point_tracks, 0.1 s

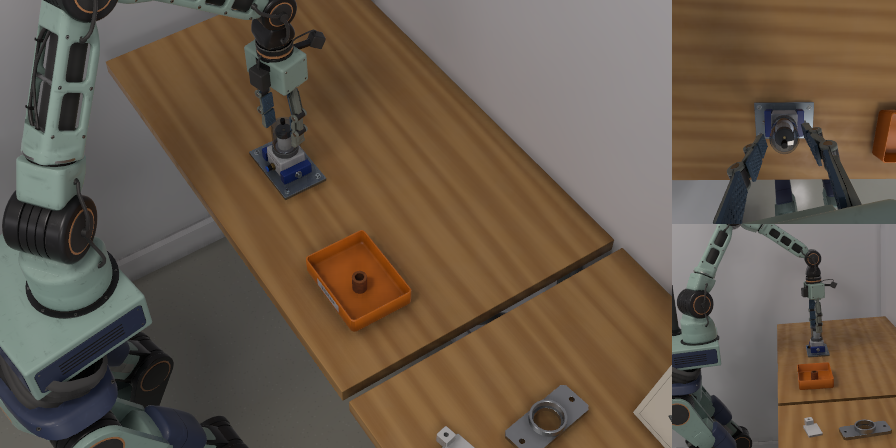R -97 -179 1933, 3 63 78, 72 52 -45, 62. Camera 1499, -3 -63 -78
0: (276.8, 75.8, 1.840)
1: (266.1, 113.8, 1.952)
2: (297.8, 135.4, 1.915)

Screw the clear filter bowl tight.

0: (274.5, 61.4, 1.812)
1: (258.4, 97.1, 1.930)
2: (302.2, 125.6, 1.881)
